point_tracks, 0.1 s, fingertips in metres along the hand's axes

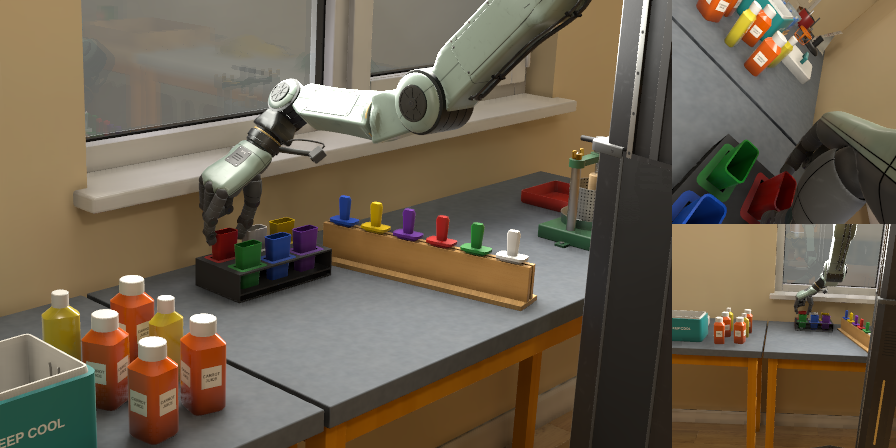R -198 17 1992, -20 89 40, -71 15 -69, 28, tips 19 22 149, 20 85 150, 8 54 76, -14 52 67. Base. Camera 702, 3 -96 -29
0: (235.0, 171.2, 1.944)
1: (234.2, 230.5, 2.009)
2: (213.2, 234.7, 1.976)
3 thumb: (0.019, 0.022, 0.149)
4 index: (0.020, 0.085, 0.150)
5 middle: (0.008, 0.054, 0.076)
6 ring: (-0.014, 0.052, 0.067)
base: (0.000, 0.000, 0.000)

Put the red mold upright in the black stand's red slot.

0: (234.9, 172.5, 1.944)
1: (234.2, 231.8, 2.009)
2: (212.9, 236.1, 1.975)
4 index: (0.020, 0.086, 0.150)
5 middle: (0.008, 0.053, 0.076)
